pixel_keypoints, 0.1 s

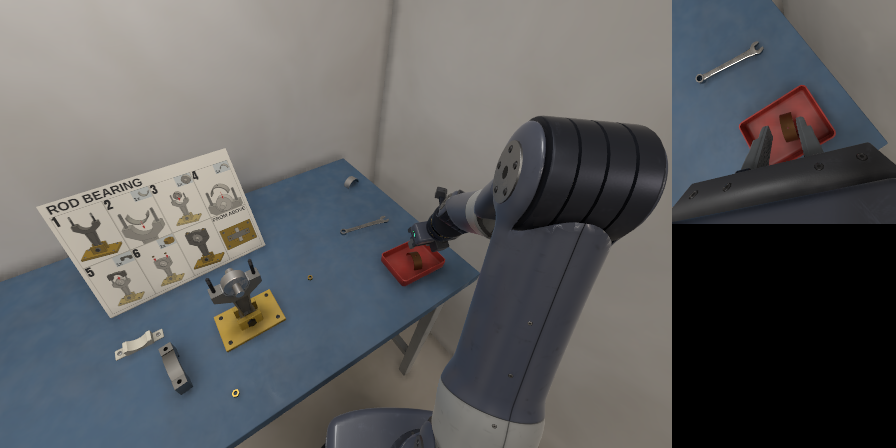R 227 51 798, -10 34 94, 97 -16 16, 37. Base. Head 2 45. Camera 693, 0 -70 -71

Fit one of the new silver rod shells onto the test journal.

R602504496573528497593523497 B500500500
